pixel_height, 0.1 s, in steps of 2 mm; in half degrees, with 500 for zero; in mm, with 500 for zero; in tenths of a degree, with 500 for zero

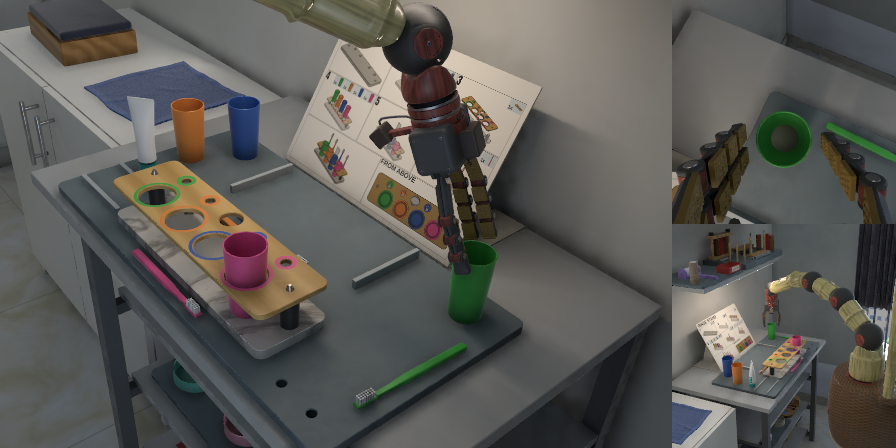R 201 556 784, 34 93 -15, -40 0 -91, 76. Base. Camera 1519, 3 56 83, 100 -5 0

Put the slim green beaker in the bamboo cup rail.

R472253473500500499500 B500500500
